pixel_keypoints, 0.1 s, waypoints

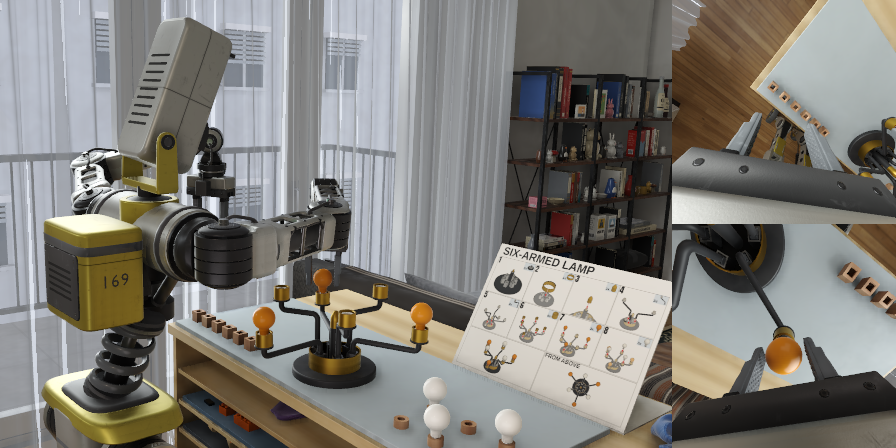R -31 132 1720, -2 99 15, -99 -4 11, 54. L -310 1 1817, -3 98 19, 93 10 -37, 60. Base. Camera 613, 3 -98 -18

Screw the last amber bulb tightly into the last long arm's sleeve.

R487507500499583500474581500 L375428500389502500361497500 B500500500
